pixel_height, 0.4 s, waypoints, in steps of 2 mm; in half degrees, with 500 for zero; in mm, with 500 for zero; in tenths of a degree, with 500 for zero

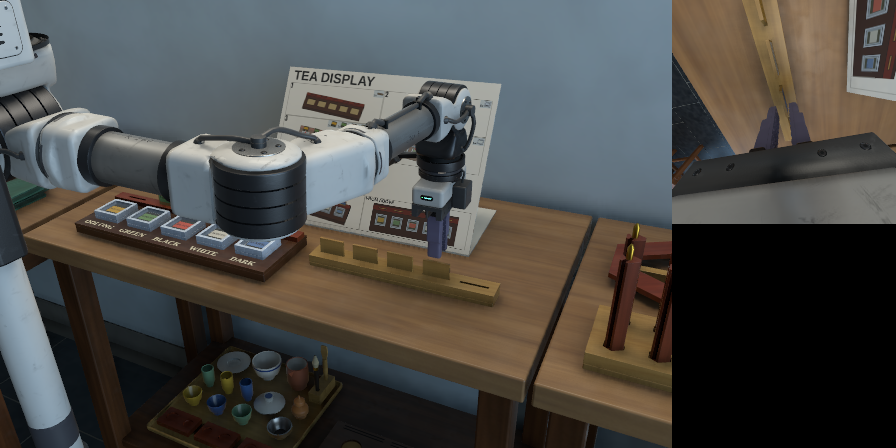R 137 500 879, 0 100 0, 46 0 89, 16. Base. Camera 1377, -2 46 89, 100 4 0

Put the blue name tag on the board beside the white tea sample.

R435261424 B500500500
